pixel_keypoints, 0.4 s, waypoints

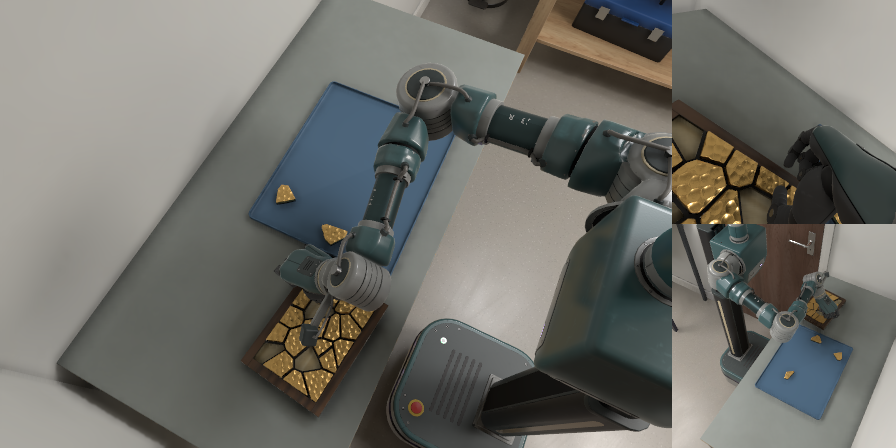R -61 123 888, 0 42 91, -82 -52 24, 14, tips 17 26 107, 18 66 108, 6 45 63, -10 42 57, -22 41 52. Base. Camera 1759, 0 -42 -91

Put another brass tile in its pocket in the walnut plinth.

R449458565460515553449487562t498491500i498511499m500499511r500499507l500498507 B500500500
